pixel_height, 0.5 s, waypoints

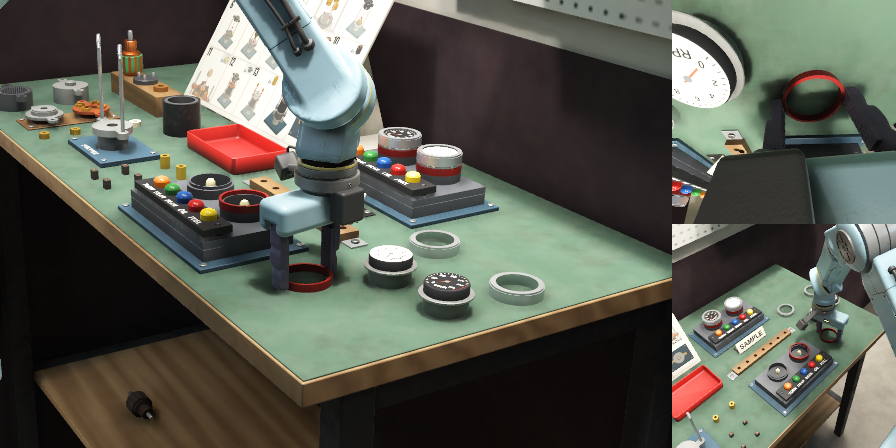R 2 482 1129, 0 100 0, -74 0 -68, 57. Camera 496, 1 36 93, 100 -3 0

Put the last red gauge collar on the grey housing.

R322240038500500500496
